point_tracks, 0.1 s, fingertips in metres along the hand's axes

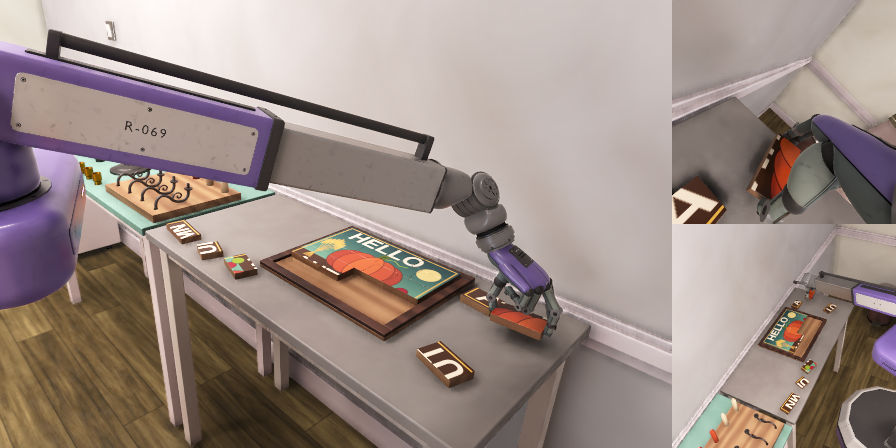R 326 160 852, -2 92 40, 76 27 -59, 86, tips 15 -1 122, 24 100 120, 6 99 123, -8 28 67, -17 30 58. Base. Camera 1258, 2 -92 -40
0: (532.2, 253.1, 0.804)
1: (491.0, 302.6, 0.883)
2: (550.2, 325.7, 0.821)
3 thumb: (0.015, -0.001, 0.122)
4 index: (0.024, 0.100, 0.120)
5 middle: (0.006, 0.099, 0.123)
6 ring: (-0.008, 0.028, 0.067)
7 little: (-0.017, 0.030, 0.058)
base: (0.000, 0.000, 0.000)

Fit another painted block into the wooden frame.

0: (522.2, 238.2, 0.805)
1: (484.0, 292.7, 0.872)
2: (537.1, 307.1, 0.833)
3 thumb: (0.015, 0.011, 0.123)
4 index: (0.023, 0.096, 0.121)
5 middle: (0.006, 0.092, 0.123)
6 ring: (-0.008, 0.028, 0.064)
7 little: (-0.017, 0.031, 0.058)
